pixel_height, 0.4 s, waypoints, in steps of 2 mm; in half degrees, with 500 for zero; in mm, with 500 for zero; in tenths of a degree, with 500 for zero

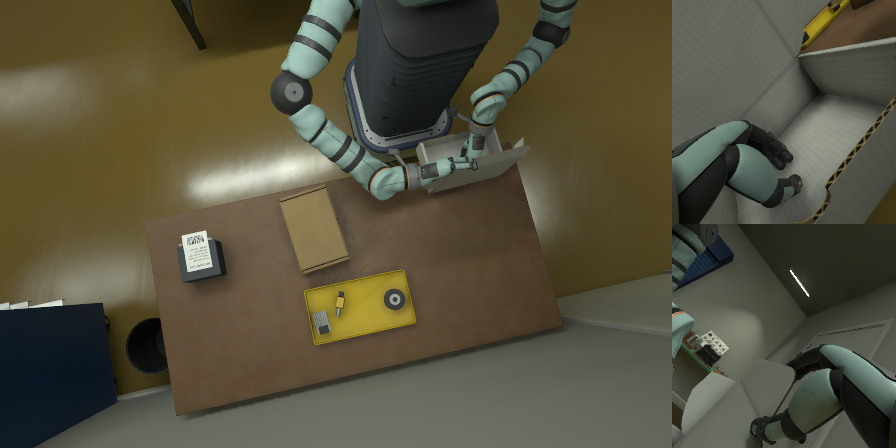R 307 1024 280, 82 57 9, 56 -82 8, 55, tips 16 6 105, 17 75 105, 3 73 106. L 379 1243 366, -9 99 -6, -9 5 99, 17, tips 13 -29 102, 17 -59 105, 4 -58 104. Base. Camera 1975, 0 99 14, 100 0 0

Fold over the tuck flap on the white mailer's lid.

R458165473471481500499t495499500i501497500m500500500 L461159361501499500509t499509502i501500501m500500502 B500500500
